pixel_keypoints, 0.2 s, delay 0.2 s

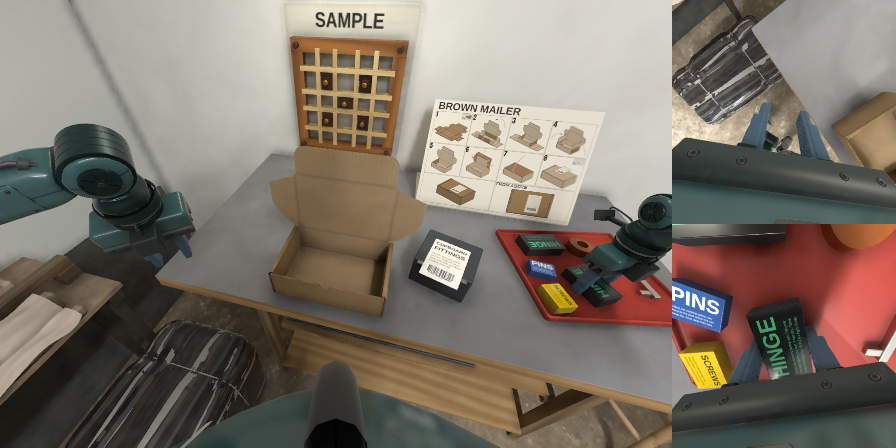R 556 134 573, 0 73 68, 98 -14 16, 51. L -281 52 449, -13 57 81, 89 -30 35, 34. Base. Head 0 42. Camera 1351, 0 -74 -67

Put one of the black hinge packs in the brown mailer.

R816503418756571430779562430 L303481501353536501319552501 B500500500
